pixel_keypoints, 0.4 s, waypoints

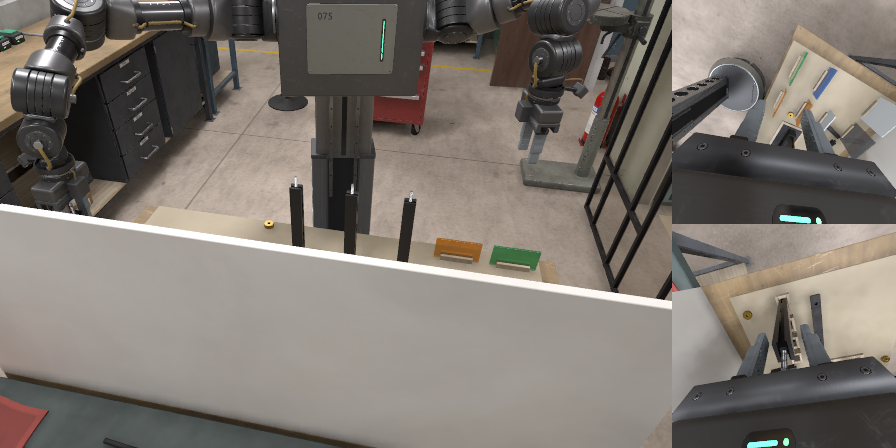R -538 -2 1031, -1 79 62, 20 -60 77, 46. L 424 -161 1088, -1 79 62, 4 62 -79, 50. Base. Camera 1722, 1 -79 -62

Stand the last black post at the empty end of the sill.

R226432508236519507255491507 L704314500 B500500500
